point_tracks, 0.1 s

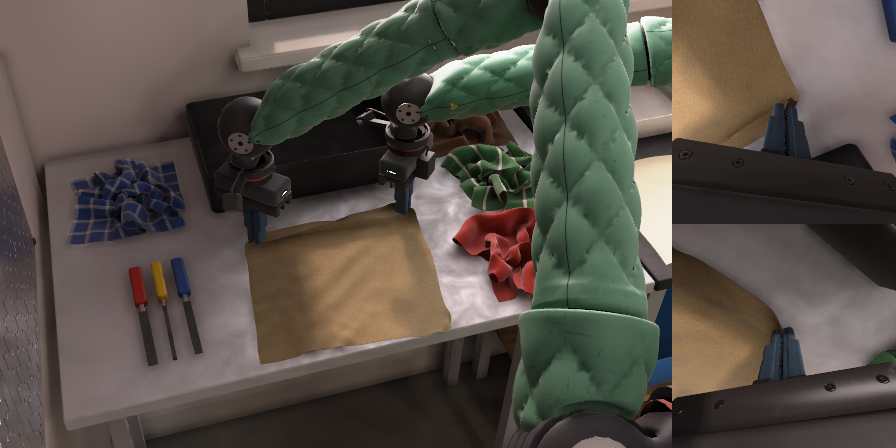R 112 -33 1430, 0 75 66, 47 -58 67, 2. L -128 16 1375, 0 75 66, -88 -31 35, 2. Camera 943, 0 -75 -66
0: (405.9, 145.1, 1.352)
1: (399.4, 207.1, 1.423)
2: (404.8, 199.8, 1.438)
10: (251.0, 174.1, 1.296)
11: (250.1, 230.7, 1.379)
12: (261.6, 235.0, 1.371)

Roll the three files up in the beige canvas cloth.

0: (402.0, 145.0, 1.351)
1: (395.8, 206.8, 1.423)
2: (401.0, 199.9, 1.437)
10: (247.1, 173.6, 1.295)
11: (246.8, 230.4, 1.378)
12: (257.3, 234.3, 1.371)
